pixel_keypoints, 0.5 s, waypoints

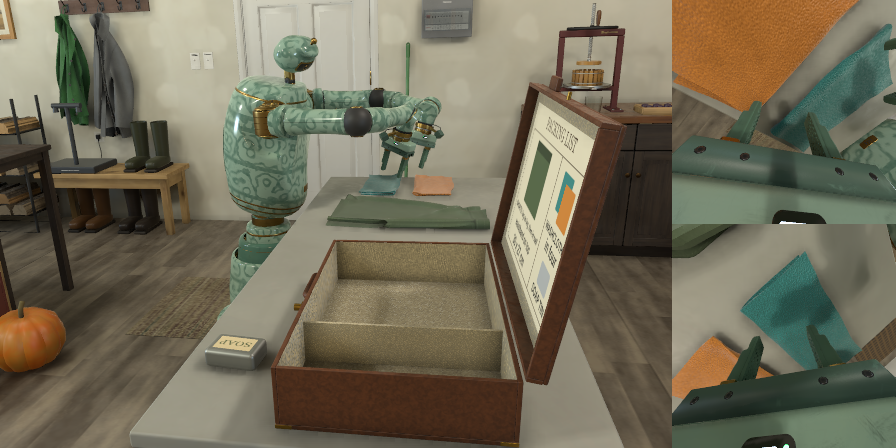R 199 -191 2060, -21 87 44, -75 -44 50, 60. L 293 -228 2180, -25 94 24, -89 -12 -44, 60. Base. Camera 546, -4 -95 -31

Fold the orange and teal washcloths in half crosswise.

R550365520551418511543407524 L590359479581409473591407486
